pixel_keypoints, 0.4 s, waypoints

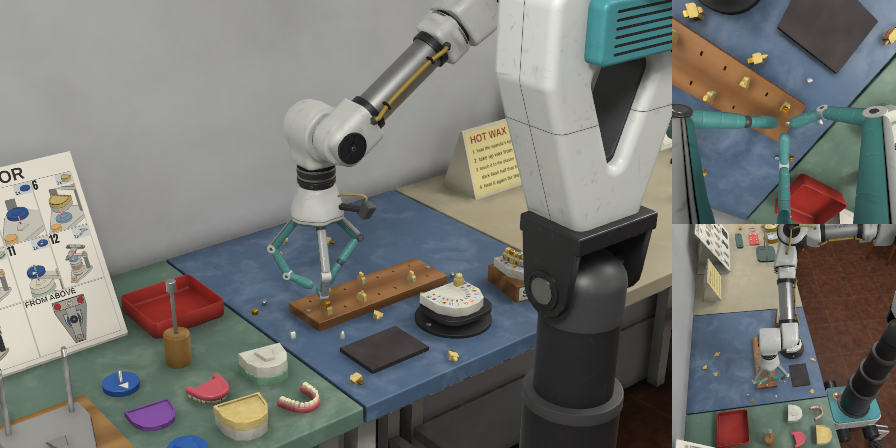R -27 123 1732, 1 91 42, -77 28 -58, 18, tips 0 -15 167, 13 8 167, -13 8 168. Base. Camera 869, -1 -91 -42

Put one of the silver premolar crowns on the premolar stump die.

R430516530443608530423620528i500500500m501499500 B500500500
